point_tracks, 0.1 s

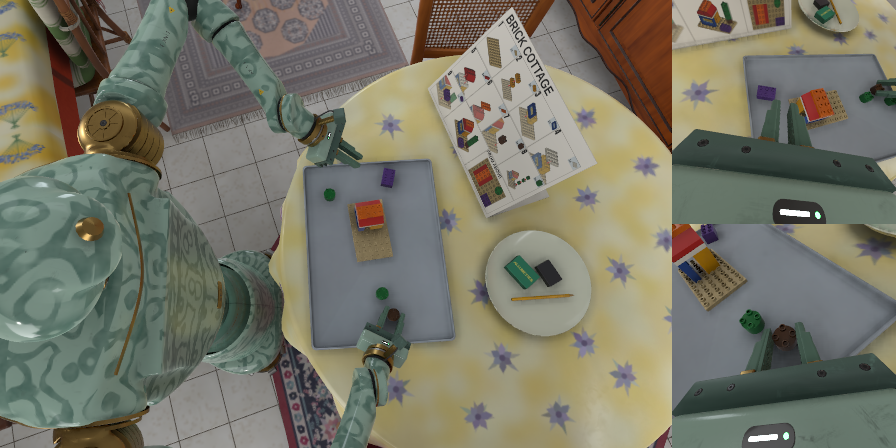R 143 227 985, 35 -54 76, 90 41 -13, 31. L 47 -154 950, 73 37 58, -27 93 -25, 12. Base. Camera 1039, 1 -25 -97
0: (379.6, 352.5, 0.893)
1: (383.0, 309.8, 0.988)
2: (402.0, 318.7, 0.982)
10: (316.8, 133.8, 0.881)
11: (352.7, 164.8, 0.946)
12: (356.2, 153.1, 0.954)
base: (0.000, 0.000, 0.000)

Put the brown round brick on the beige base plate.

0: (380.0, 349.9, 0.875)
1: (385.6, 307.8, 0.970)
2: (401.1, 315.4, 0.965)
10: (316.8, 133.9, 0.881)
11: (352.7, 164.9, 0.946)
12: (356.1, 153.1, 0.954)
